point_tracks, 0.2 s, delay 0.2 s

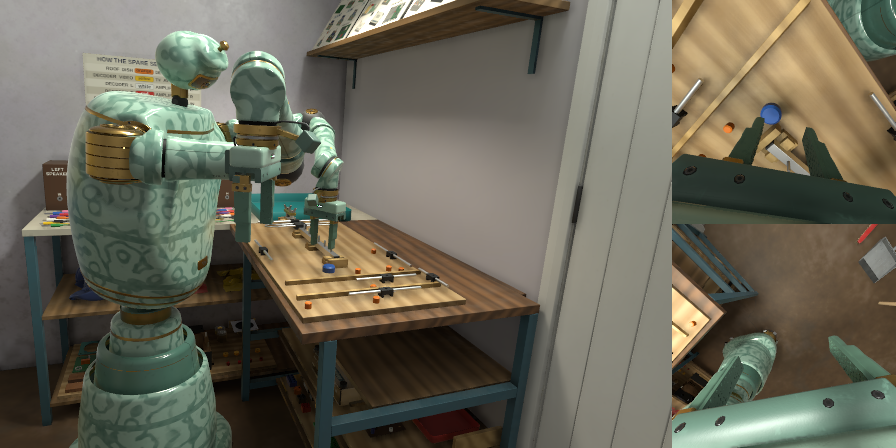R -124 1 710, -6 97 23, -13 22 -97, 110. L -37 51 1279, -7 97 23, -81 -19 55, 50. Base. Camera 440, 6 -97 -23
0: (256.2, 145.1, 0.683)
1: (266.3, 215.1, 0.773)
2: (241.1, 233.5, 0.647)
10: (324.3, 199.2, 1.251)
11: (311.8, 238.9, 1.298)
12: (331.8, 244.1, 1.260)
base: (0.000, 0.000, 0.000)

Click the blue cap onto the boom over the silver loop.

0: (256.3, 145.1, 0.683)
1: (266.3, 215.0, 0.773)
2: (241.2, 233.5, 0.647)
10: (326.1, 208.4, 1.232)
11: (313.3, 248.7, 1.277)
12: (334.3, 253.8, 1.240)
